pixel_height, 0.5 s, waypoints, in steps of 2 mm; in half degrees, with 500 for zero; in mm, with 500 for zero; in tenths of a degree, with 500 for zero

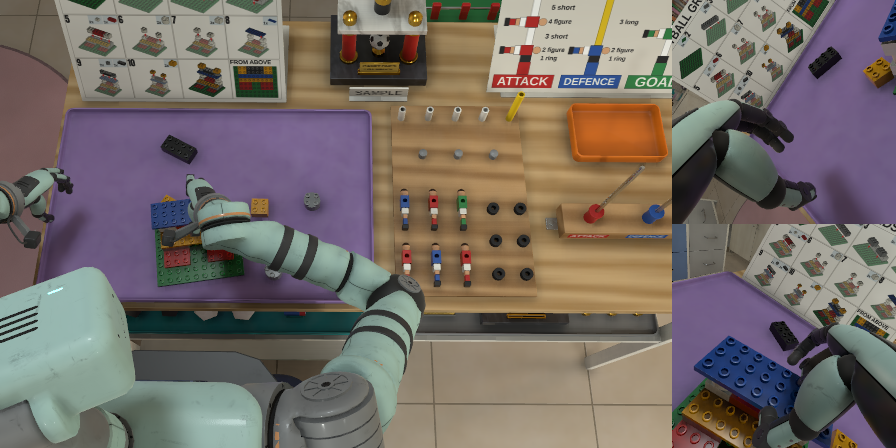R -255 1048 412, -38 92 -5, -15 -1 99, 32, tips 13 9 92, 13 71 94, 5 37 54. L -482 1026 418, 0 100 0, -30 0 -95, 43, tips 12 -11 104, 20 -67 105, 5 -67 105. Base. Camera 1949, 0 94 35, 100 0 0

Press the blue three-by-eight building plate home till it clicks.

R186205463500500500509t501494505i499505504m500500507 L056202461500500500501t500500500i499499500m500500500 B500500500
